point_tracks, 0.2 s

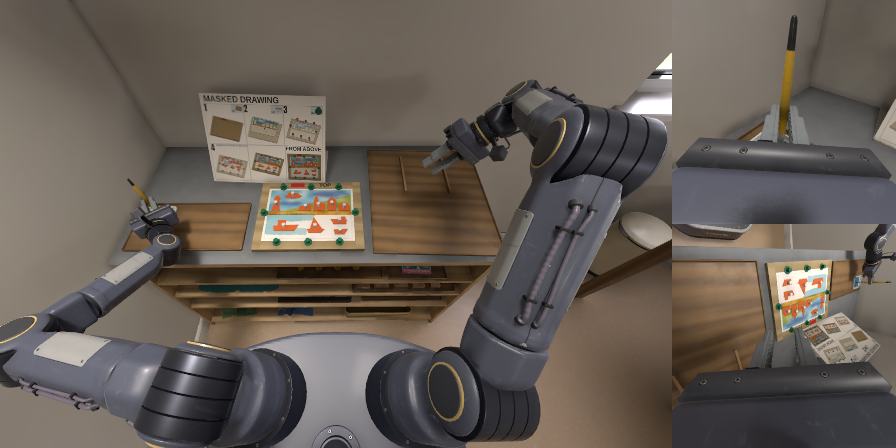R 246 -150 699, -64 43 63, -77 -36 -54, 28. L -589 -67 852, -58 -62 53, 81 -48 33, 12. Base. Head 0 56. Camera 767, 0 -56 -83
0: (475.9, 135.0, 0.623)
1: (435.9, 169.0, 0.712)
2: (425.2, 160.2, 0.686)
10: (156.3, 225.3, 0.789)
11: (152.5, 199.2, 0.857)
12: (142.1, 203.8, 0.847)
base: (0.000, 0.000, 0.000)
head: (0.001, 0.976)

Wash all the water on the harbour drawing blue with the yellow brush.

10: (161.0, 223.6, 0.794)
11: (155.1, 198.8, 0.861)
12: (148.6, 201.6, 0.855)
head: (0.002, 0.976)
